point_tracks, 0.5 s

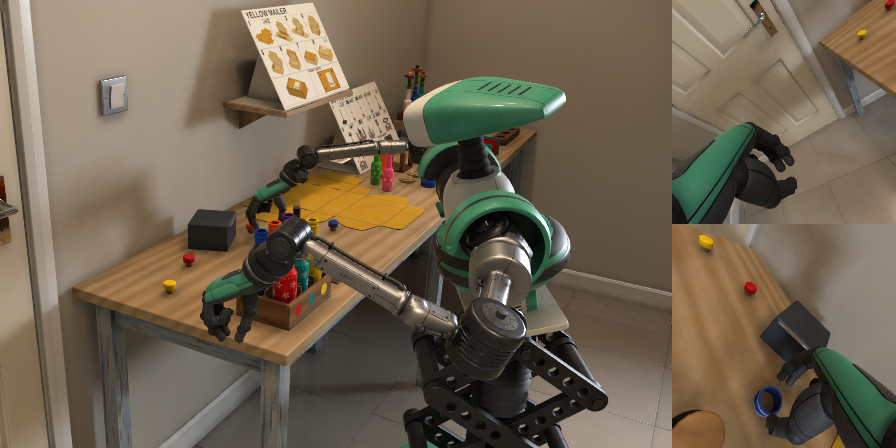R -192 3 2079, -5 93 36, -99 -1 -12, 46, tips 15 16 124, 23 77 126, 6 77 125, -10 40 66, -21 39 60. L -174 181 1241, -5 93 36, 94 17 -30, 13, tips 15 -33 124, 24 -61 125, 6 -61 125, -10 -40 66, -21 -40 59. Base. Camera 822, 5 -93 -36
0: (267.1, 183.2, 2.036)
1: (278.1, 224.1, 2.083)
2: (254.5, 223.9, 2.075)
3: (0.015, 0.016, 0.124)
4: (0.023, 0.077, 0.126)
5: (0.006, 0.077, 0.125)
6: (-0.010, 0.040, 0.066)
7: (-0.021, 0.039, 0.060)
10: (230.8, 266.3, 1.198)
11: (239.4, 334.0, 1.237)
12: (221.8, 329.8, 1.246)
13: (0.015, -0.033, 0.124)
14: (0.024, -0.061, 0.125)
15: (0.006, -0.061, 0.125)
16: (-0.010, -0.040, 0.066)
17: (-0.021, -0.040, 0.059)
base: (0.000, 0.000, 0.000)

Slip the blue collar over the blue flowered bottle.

0: (266.7, 194.1, 2.048)
1: (278.5, 234.6, 2.095)
2: (253.5, 234.5, 2.087)
3: (0.015, 0.014, 0.124)
4: (0.023, 0.080, 0.126)
5: (0.006, 0.080, 0.125)
7: (-0.021, 0.039, 0.059)
10: (230.8, 266.4, 1.198)
11: (239.4, 334.1, 1.237)
12: (221.8, 329.8, 1.246)
